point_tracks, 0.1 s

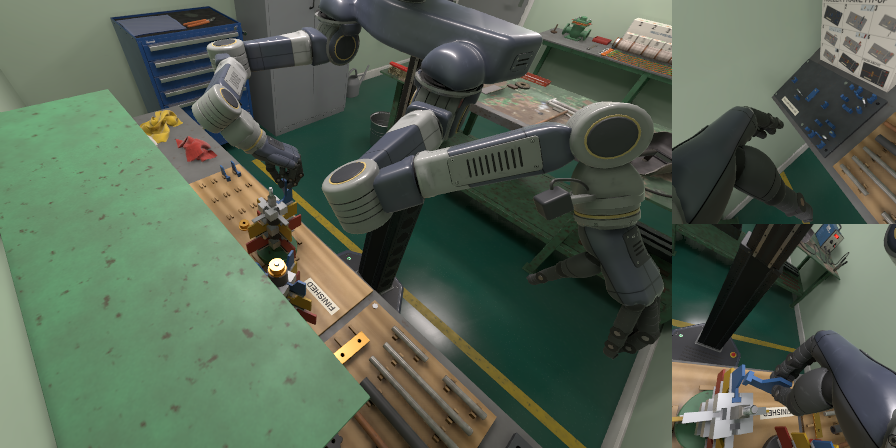R -126 -103 766, -3 70 72, 96 -17 21, 0, tips 15 38 124, 24 52 126, 6 54 125, -10 42 56, -22 42 51. L 326 119 424, -7 67 74, -51 -66 55, 96, tips 15 12 123, 21 -106 124, 4 -106 125, -13 -107 122, -28 -104 102. Base. Camera 791, 7 -67 -74
0: (279.6, 138.3, 0.680)
1: (280.3, 182.1, 0.763)
2: (288.4, 180.9, 0.768)
3: (0.015, 0.038, 0.124)
4: (0.024, 0.052, 0.126)
5: (0.006, 0.054, 0.125)
6: (-0.010, 0.042, 0.056)
7: (-0.022, 0.042, 0.051)
10: (641.7, 258.4, 0.336)
11: (535.0, 277.8, 0.456)
12: (614.4, 346.7, 0.392)
13: (0.015, 0.012, 0.123)
14: (0.021, -0.106, 0.124)
15: (0.004, -0.106, 0.125)
16: (-0.013, -0.107, 0.122)
17: (-0.028, -0.104, 0.102)
base: (0.000, 0.000, 0.000)

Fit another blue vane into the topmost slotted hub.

0: (284.7, 153.2, 0.675)
1: (284.8, 195.9, 0.758)
2: (292.2, 193.4, 0.766)
3: (0.017, 0.052, 0.119)
4: (0.021, 0.044, 0.122)
5: (0.005, 0.048, 0.122)
6: (-0.011, 0.043, 0.056)
